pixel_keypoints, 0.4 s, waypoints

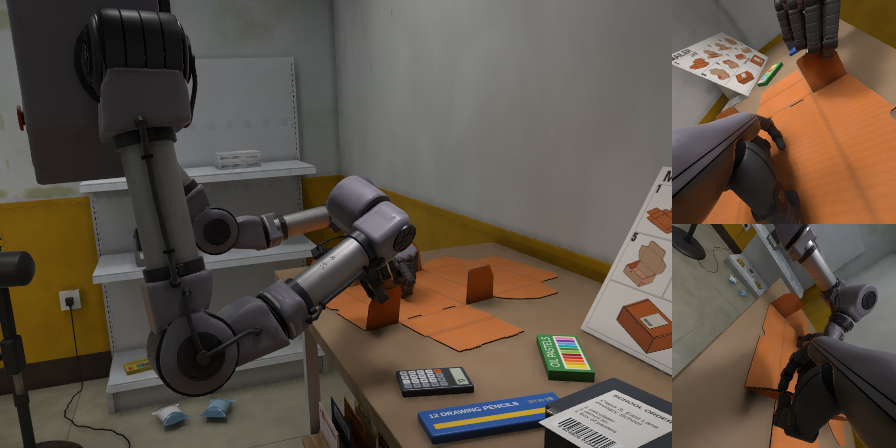R 77 133 966, 38 89 24, -15 -20 97, 0, tips 15 36 108, 21 51 110, 5 44 72, -11 40 63, -27 37 57. L 120 145 1148, 6 98 19, -69 -10 72, 36, tips 15 -11 110, 24 -79 112, 5 -44 75, -11 -40 66, -27 -37 60. Base. Camera 387, -5 -98 -21

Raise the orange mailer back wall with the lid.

R527509508554601507551597507t502511495i499488492m500500495r500500495l500500497 L553529499543607504567618497t499505500i501488504m500500500r500500500l500500500 B500500500
